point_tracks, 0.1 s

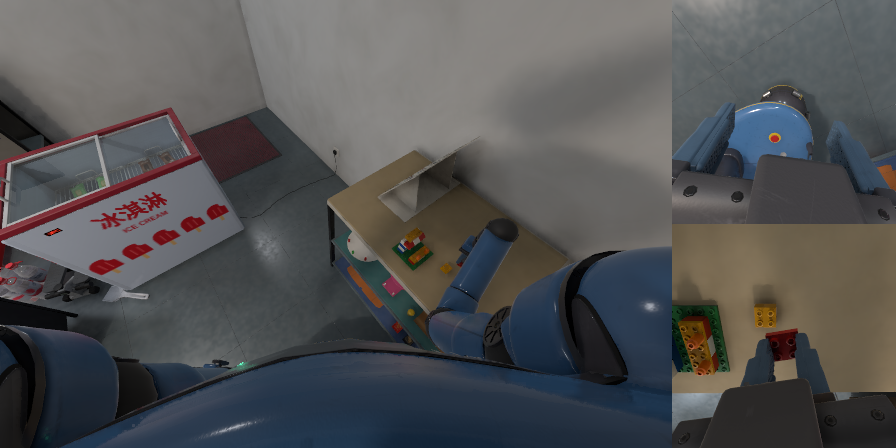R 471 141 820, 2 54 84, 74 56 -38, 25. L -460 615 889, 0 55 84, 6 -84 54, 94. Base. Camera 1732, 0 -54 -84
0: (481.0, 246.7, 0.720)
1: (457.8, 257.8, 0.829)
2: (469.4, 265.4, 0.812)
10: (204.4, 379.1, 0.788)
11: (224.0, 361.1, 0.920)
12: (214.1, 396.0, 0.858)
base: (0.000, 0.000, 0.000)

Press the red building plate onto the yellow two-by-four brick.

0: (469.4, 236.3, 0.721)
1: (449.1, 249.2, 0.829)
2: (457.4, 255.1, 0.816)
